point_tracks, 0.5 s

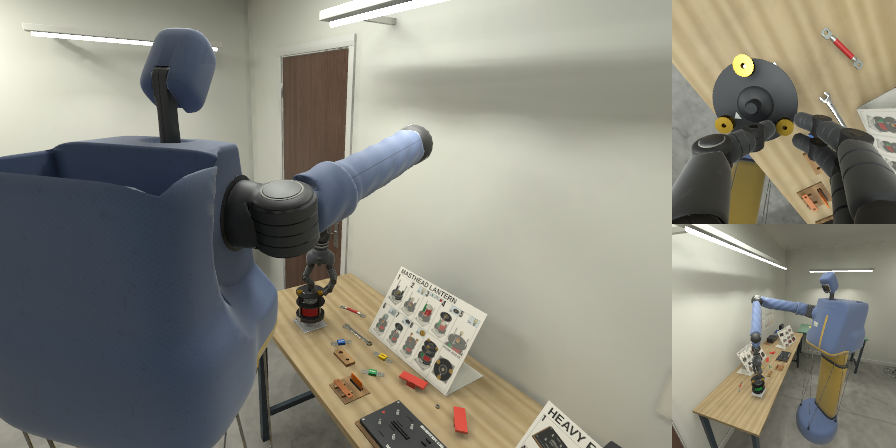R -65 261 1555, -3 95 32, 100 5 -5, 23, tips 0 -23 177, 15 22 178, -15 22 178. Base. Camera 1780, 3 -95 -32
0: (319.5, 260.4, 1.517)
1: (313.7, 287.4, 1.556)
2: (324.3, 287.9, 1.554)
3: (0.000, -0.023, 0.177)
4: (0.015, 0.022, 0.178)
5: (-0.015, 0.022, 0.178)
base: (0.000, 0.000, 0.000)

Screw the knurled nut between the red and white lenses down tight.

0: (319.3, 261.6, 1.519)
1: (316.3, 289.1, 1.554)
2: (321.3, 288.4, 1.560)
3: (0.000, -0.021, 0.177)
4: (0.015, 0.017, 0.178)
5: (-0.015, 0.018, 0.178)
